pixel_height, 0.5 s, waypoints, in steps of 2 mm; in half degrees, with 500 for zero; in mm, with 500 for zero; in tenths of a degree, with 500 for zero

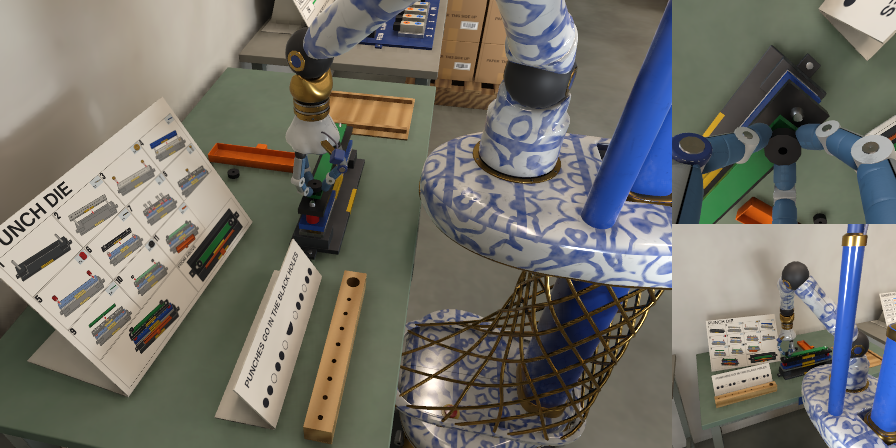R -40 574 759, 0 100 1, -100 0 3, 20, tips 0 -19 145, 15 10 145, -15 10 145. Base. Camera 1530, 0 66 75, 100 0 0

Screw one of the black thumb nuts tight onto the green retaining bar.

R314183479500627501486t500518490i479487486m521487486 B500500500
